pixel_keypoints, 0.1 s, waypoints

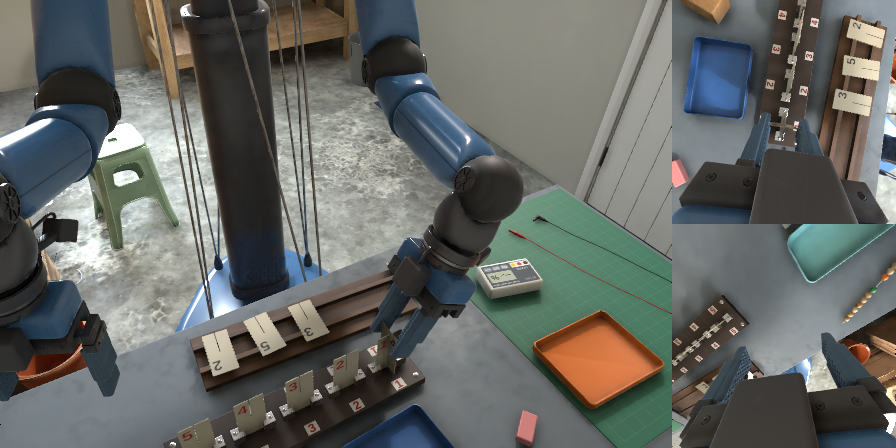R -287 161 538, 0 78 63, -100 3 -4, 94. L 73 143 669, -44 82 37, -48 -57 67, 35. Camera 1436, 1 -76 -64

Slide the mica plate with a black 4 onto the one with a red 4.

R178611500 L606532474547629471568665480
